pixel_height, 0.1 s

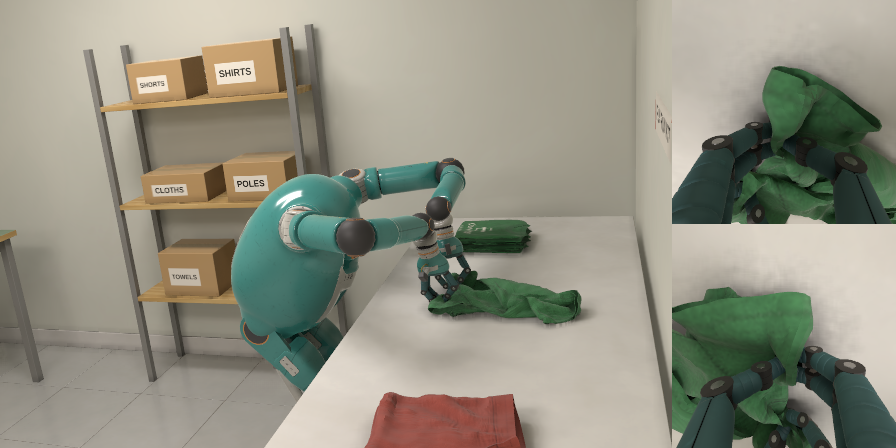R 219 790 1897, 21 98 7, -88 15 45, 0, tips 0 -5 139, 12 9 143, -12 9 142. L 268 791 1994, 11 98 -19, 99 -12 -1, 0, tips 0 5 138, 12 -9 142, -12 -10 142. Base. Camera 809, -3 27 96, 99 11 0

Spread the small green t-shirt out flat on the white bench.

R443299018t500509497i500490497m500492498 L455285018t500489496i500511496m500511497 B500500500
